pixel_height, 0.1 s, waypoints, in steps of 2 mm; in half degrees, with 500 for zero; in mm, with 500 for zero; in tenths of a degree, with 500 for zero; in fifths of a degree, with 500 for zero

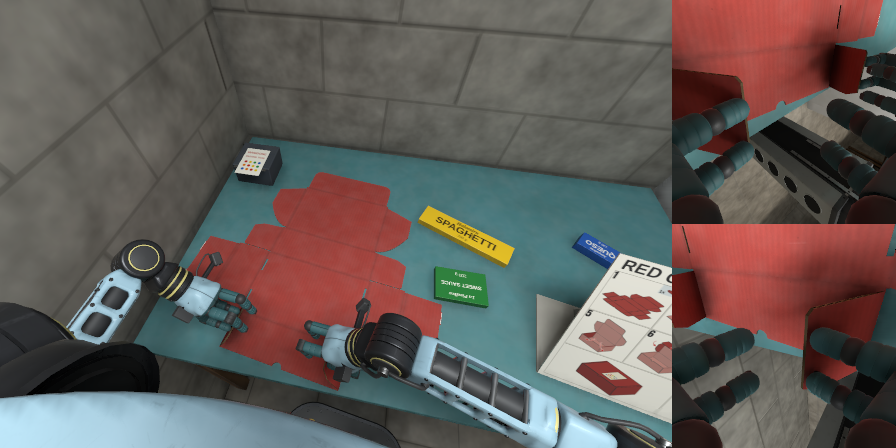R -31 628 149, -51 84 17, 80 54 -26, 34, tips 19 -26 111, 19 24 110, -19 24 110, -19 -26 111. L -193 607 202, 65 73 -21, 69 -69 -23, 52, tips 19 37 119, 19 -31 118, -19 -31 118, -19 37 119. Base. Head 17 54. Camera 1504, 0 80 59, 100 0 0

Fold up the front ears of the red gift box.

R307349417502500505503t500499500i500504501m500504501r500499500 L258330427500500500508t500500500i500491502m500494501r500500500 B501500500
